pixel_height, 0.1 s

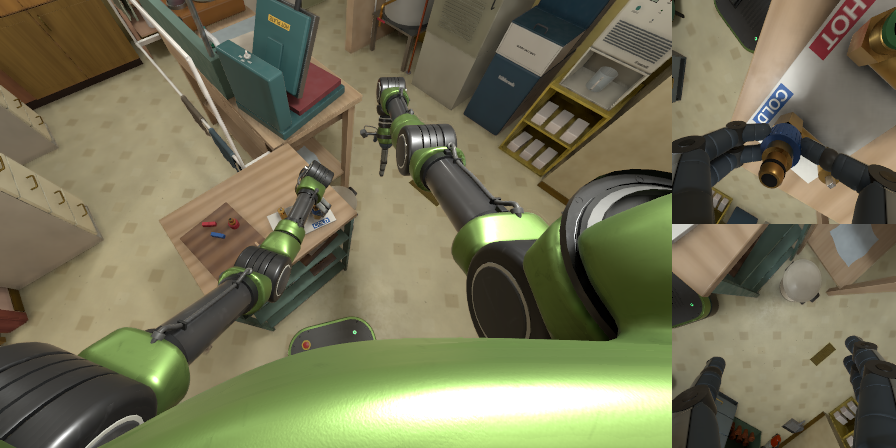R 164 753 649, -1 100 10, -3 -10 99, 126, tips 0 -75 146, 12 74 147, -12 74 147. L -75 865 473, 18 98 -10, -86 20 47, 26, tips 0 22 127, 12 -20 130, -12 -23 130. Base. Camera 919, 0 90 44, 100 0 0

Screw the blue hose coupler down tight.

R379154167 L316210055500493500485t500481489i500514493m500517493 B500500500
